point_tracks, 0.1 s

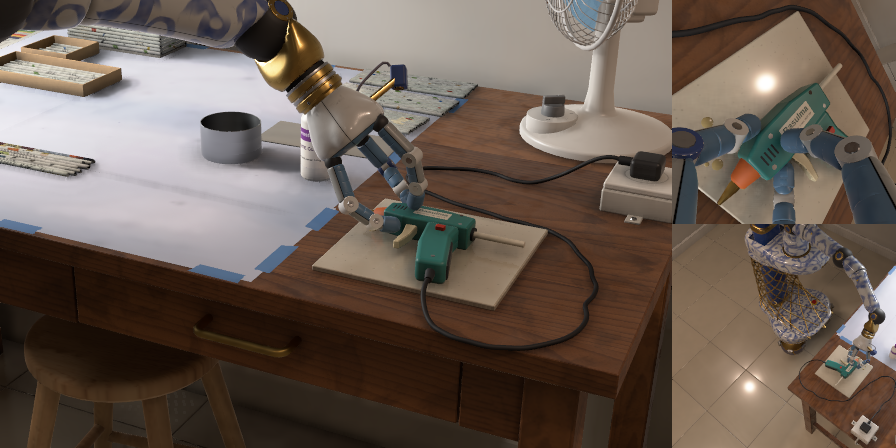R 81 -22 1230, 63 77 7, -9 17 -98, 28, tips 0 -29 147, 6 3 143, -26 15 146. Camera 1282, 2 -91 -42
0: (339.0, 118.5, 1.221)
1: (408.6, 199.7, 1.253)
2: (407.3, 206.1, 1.206)
3: (0.000, -0.029, 0.147)
4: (0.006, 0.003, 0.143)
5: (-0.026, 0.015, 0.146)

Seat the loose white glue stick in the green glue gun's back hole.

0: (338.9, 118.6, 1.222)
1: (408.6, 199.1, 1.258)
2: (407.1, 206.9, 1.202)
3: (0.000, -0.034, 0.147)
4: (0.013, 0.008, 0.144)
5: (-0.031, 0.018, 0.146)
